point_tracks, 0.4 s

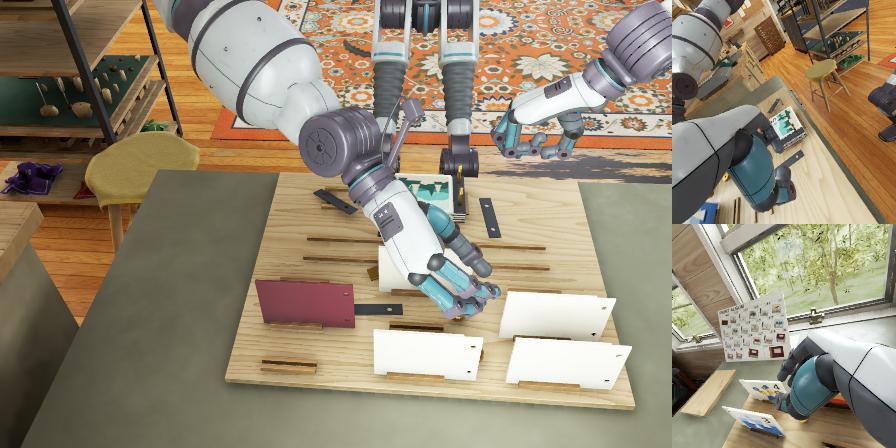R 183 70 774, 80 48 37, -10 71 -70, 20, tips 21 38 153, 30 78 154, 6 78 155. L 323 -107 1014, 5 71 70, 99 4 -11, 13, tips 24 -35 133, 26 -82 135, 9 -54 93. Base. Camera 772, -5 -71 -70
0: (408.3, 233.6, 0.730)
1: (479.0, 266.3, 0.788)
2: (481.0, 290.8, 0.760)
3: (0.021, 0.038, 0.153)
4: (0.030, 0.078, 0.154)
5: (0.006, 0.078, 0.155)
10: (543.4, 95.9, 0.930)
11: (540.1, 158.4, 1.012)
12: (519.7, 157.9, 1.016)
13: (0.024, -0.035, 0.133)
14: (0.026, -0.082, 0.135)
15: (0.009, -0.054, 0.093)
base: (0.000, 0.000, 0.000)

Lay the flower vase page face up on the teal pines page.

0: (459.1, 275.7, 0.711)
1: (528.0, 307.0, 0.768)
2: (531.6, 333.6, 0.739)
10: (543.4, 95.9, 0.930)
11: (540.1, 158.4, 1.012)
12: (519.5, 157.9, 1.016)
